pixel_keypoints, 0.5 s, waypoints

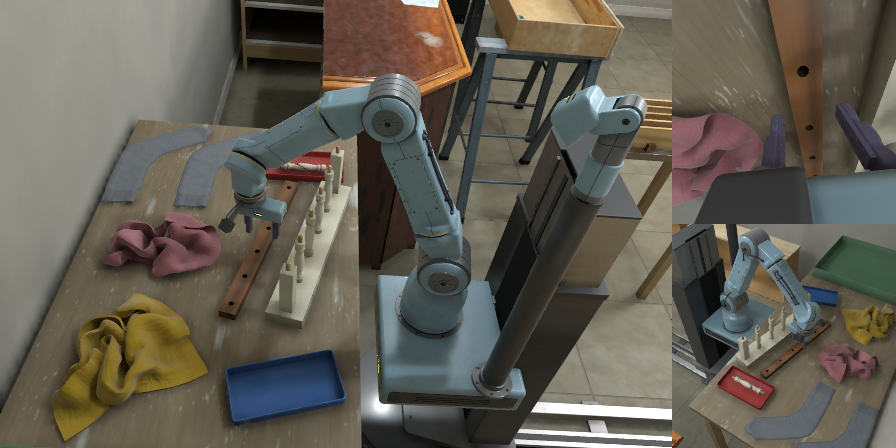R -193 8 1299, -7 71 70, 97 22 -13, 52. Camera 1758, 8 -71 -70

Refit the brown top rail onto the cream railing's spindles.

R418461517406514515432523516
